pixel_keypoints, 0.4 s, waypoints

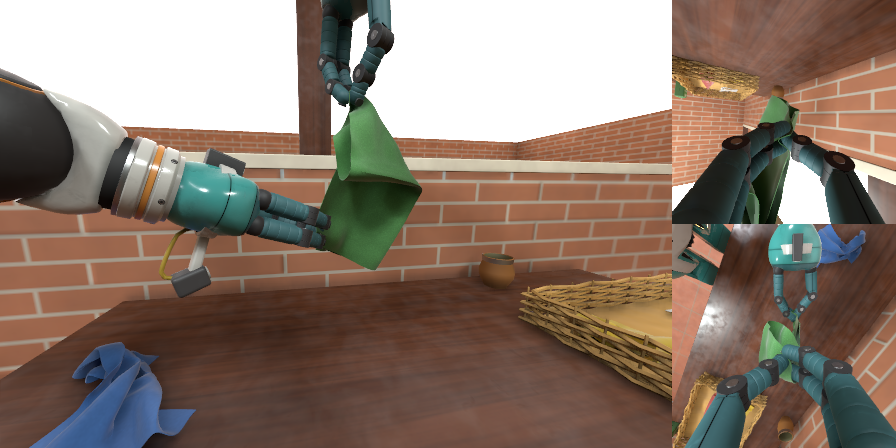R 21 -153 257, -1 99 15, -66 -12 74, 0, tips 0 -3 146, 12 6 147, -12 6 148. L -25 8 275, 72 24 65, -65 -11 75, 0, tips 0 6 146, 12 -1 147, -12 -2 147. Base. Head -6 9. Camera 292, 0 -99 -15

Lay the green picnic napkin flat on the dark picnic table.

R520130500t500515492i500487494m500488495 L367469497469511501480515488t500482491i500514493m500514493 B500500500
